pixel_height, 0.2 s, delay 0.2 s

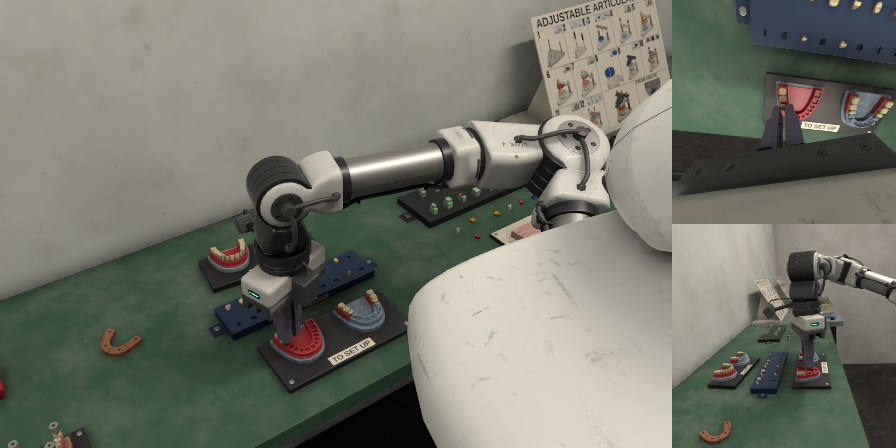R -71 632 613, -1 100 0, 59 0 81, 6. Base. Camera 689, -1 60 80, 100 1 0

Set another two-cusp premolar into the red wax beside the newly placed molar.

R289332053500509500494
